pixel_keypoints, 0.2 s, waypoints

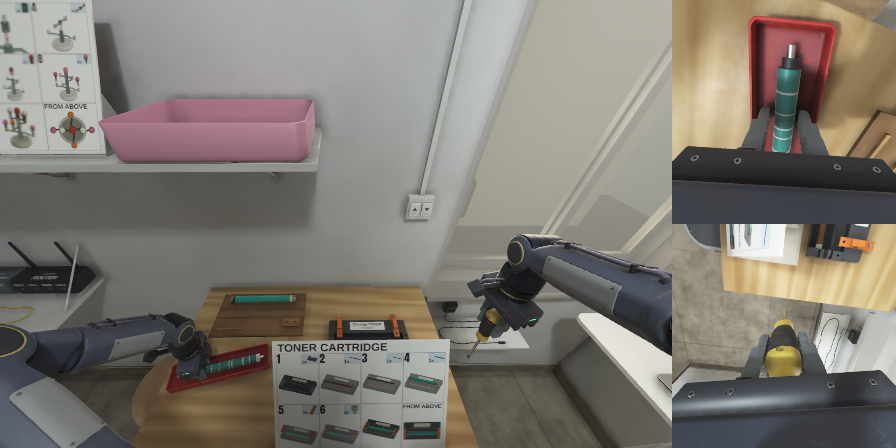R 357 233 560, 0 81 59, -22 -58 79, 32. L -406 445 740, 0 81 59, -23 -58 78, 33. Base. Camera 822, 0 -81 -59

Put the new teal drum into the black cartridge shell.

R674599501655654523649642478 L352680483367694489363726478 B500500500
